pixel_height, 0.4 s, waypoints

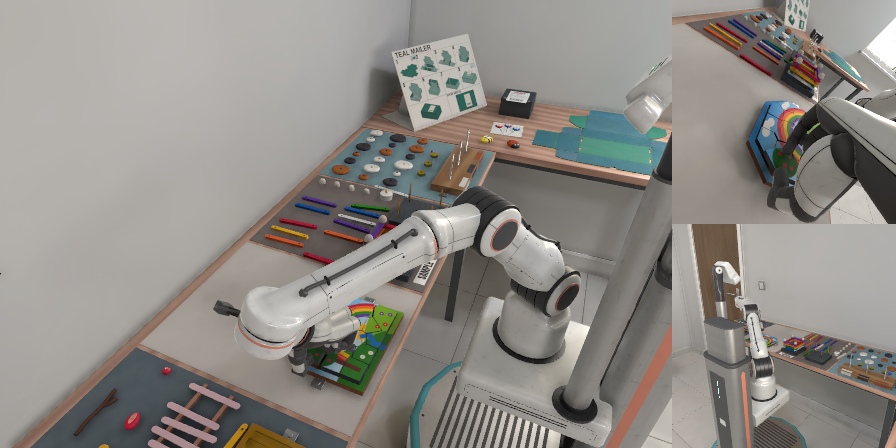R -47 756 644, 0 100 10, 53 -8 84, 13, tips 24 42 155, 25 88 157, 9 64 89, -14 60 80, -31 59 72. Camera 787, -1 57 82, 100 1 0

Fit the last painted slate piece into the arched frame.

R317356023500501500487t502511496i501490495m500500500r500500500l501500501
